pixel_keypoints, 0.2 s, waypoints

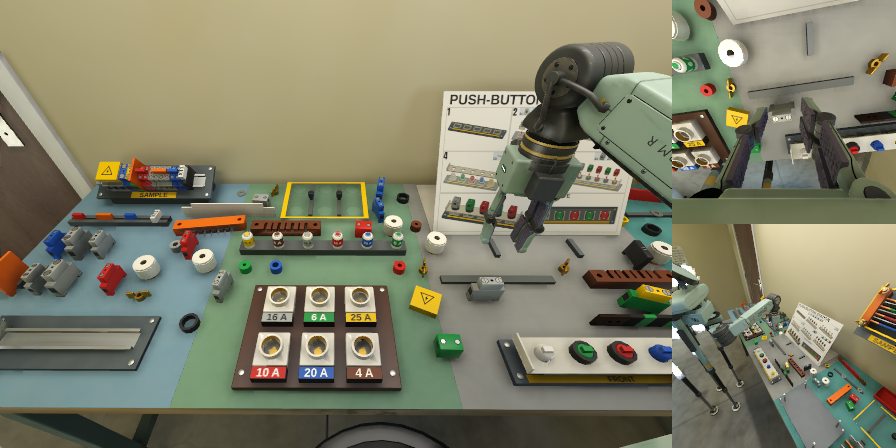R 283 18 502, -1 78 63, 99 11 -11, 42. Base. Camera 484, 0 -73 -69

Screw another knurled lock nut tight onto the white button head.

R660400564625498533654487573 B500500500
